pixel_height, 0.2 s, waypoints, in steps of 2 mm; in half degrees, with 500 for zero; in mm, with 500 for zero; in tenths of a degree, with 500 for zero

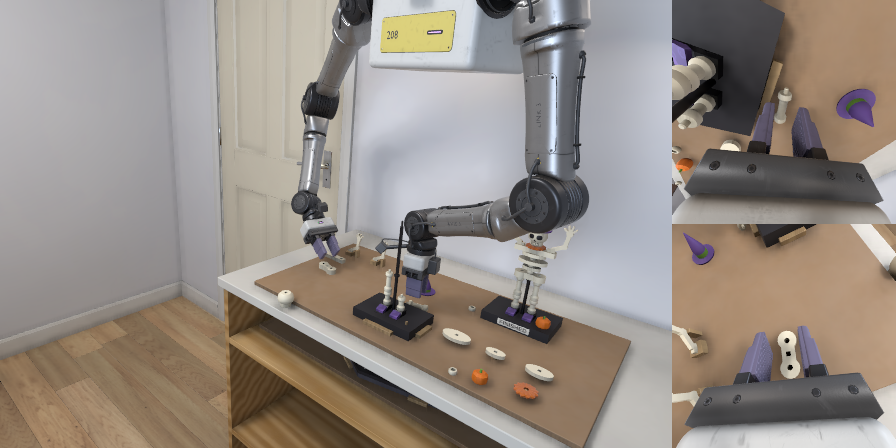R 3 493 1218, 43 62 -65, -83 0 -55, 34. L 228 501 1013, -1 100 0, 53 0 85, 25. Base. Camera 1366, 2 32 95, 100 -5 0

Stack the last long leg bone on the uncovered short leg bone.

R328251437 L415288432 B500500500
